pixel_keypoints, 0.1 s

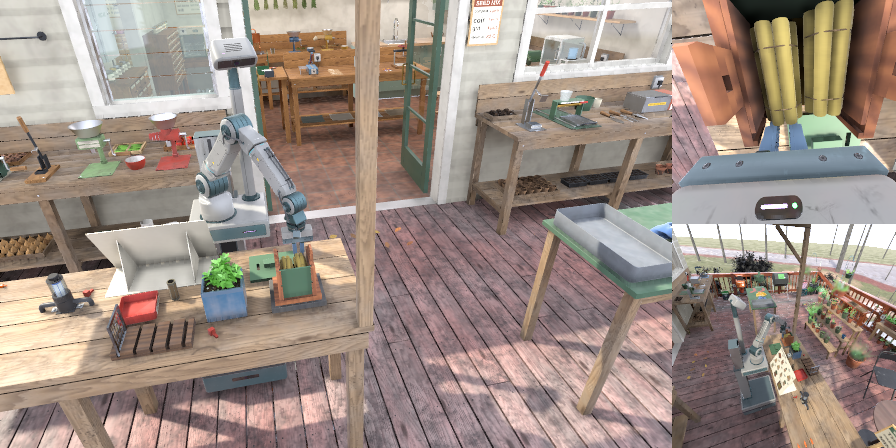R -140 119 1577, 3 86 50, -98 12 -15, 13. Base. Camera 1034, -3 -86 -51

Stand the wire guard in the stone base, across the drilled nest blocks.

R460506497467546497458547497 B500500500
